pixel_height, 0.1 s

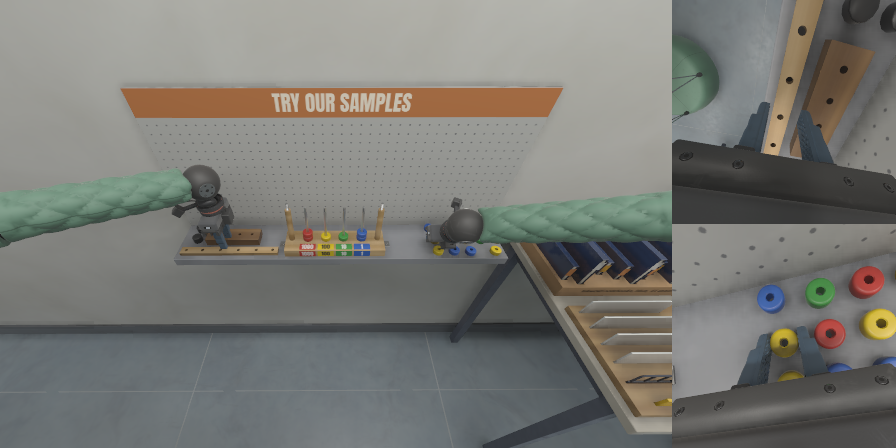R 322 652 604, 0 82 57, 100 0 1, 31. L -333 608 557, 0 100 0, 0 0 100, 34. Base. Head 0 44. Camera 668, 0 70 72, 100 0 0

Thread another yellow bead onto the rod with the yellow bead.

R435236022500500500495 L224239060500500500500 B500500500 E501500
